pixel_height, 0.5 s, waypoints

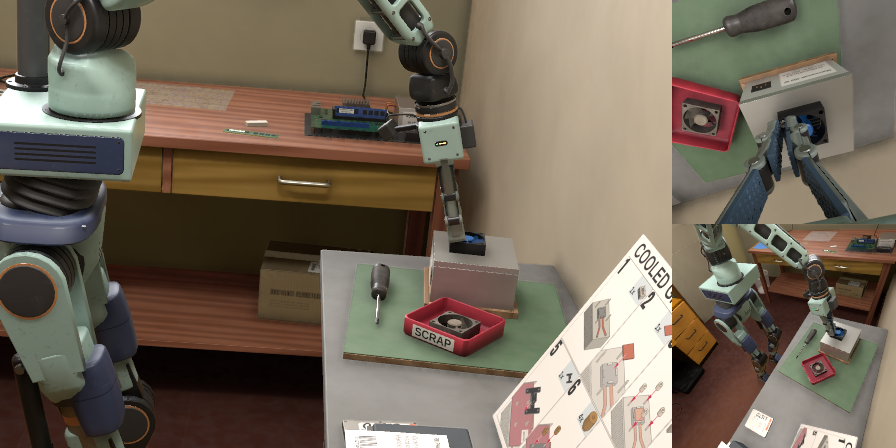R 234 575 1643, 26 97 0, 7 -2 100, 7. Base. Camera 708, 3 34 94, 100 -8 0

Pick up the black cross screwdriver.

R454226133499500500517 B500500500
